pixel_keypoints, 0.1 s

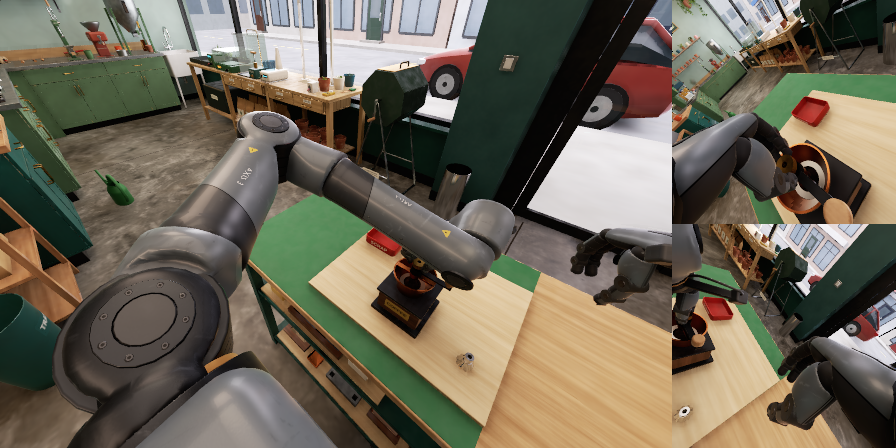R 415 93 400, 1 76 65, 26 -63 73, 41, tips 17 18 123, 26 75 125, 6 76 125, -13 40 67. L 195 87 583, 2 75 66, 45 58 -68, 22, tips 16 -26 123, 25 -65 125, 6 -64 124, -14 -42 56. Camera 1469, 0 -75 -66

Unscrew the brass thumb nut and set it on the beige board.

R816499503765609498745561507t500500500i500500500m500500500r500501500 L594497501587559513577549491t503485496i500506498m500505498r500500500
